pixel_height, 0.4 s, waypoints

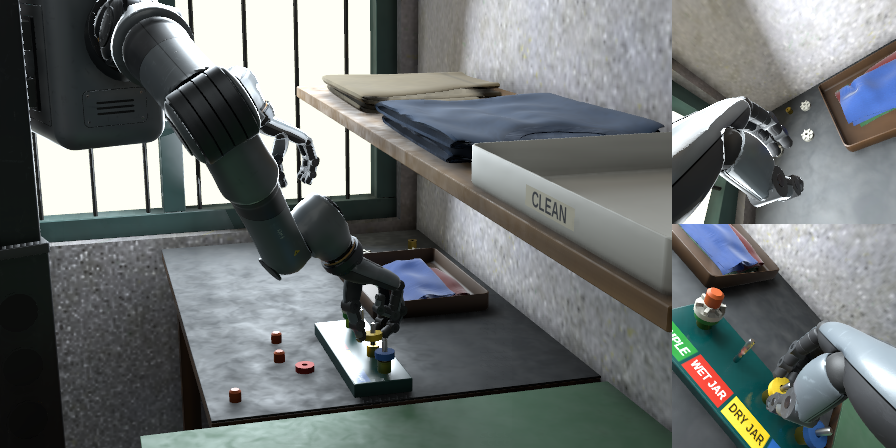R 51 570 1509, 2 100 0, 86 -2 50, 18, tips 18 26 124, 25 60 124, 6 62 123, -14 43 56. L -89 443 2046, 4 100 2, -89 5 -44, 35, tips 17 -21 124, 26 -72 125, 6 -73 124, -15 -73 121. Base. Camera 633, 0 26 97, 100 1 0

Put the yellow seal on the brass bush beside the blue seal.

R372336052499499501486t506539483i498481492m500483492r500499500 L295178189500501501499t500500500i500500500m500500500r500500500 B500500500
